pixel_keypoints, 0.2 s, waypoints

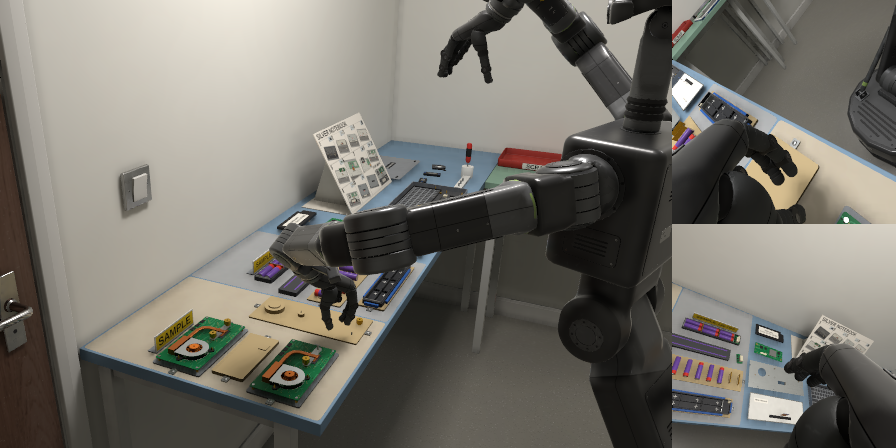R 280 -325 1306, -2 93 37, -70 -28 65, 96, tips 15 -12 123, 21 106 124, 4 106 125, -13 107 122, -28 104 102. L 3 206 1278, -2 93 37, -77 22 -60, 26, tips 15 -27 125, 24 -67 126, 6 -67 125, -10 -40 66, -21 -39 59. Base. Camera 725, 3 -93 -37

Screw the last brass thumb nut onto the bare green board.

R633189500650281500605272500 L512558522504640516515624528t500500500i500500500m500500500r500500500l500500500 B500500500
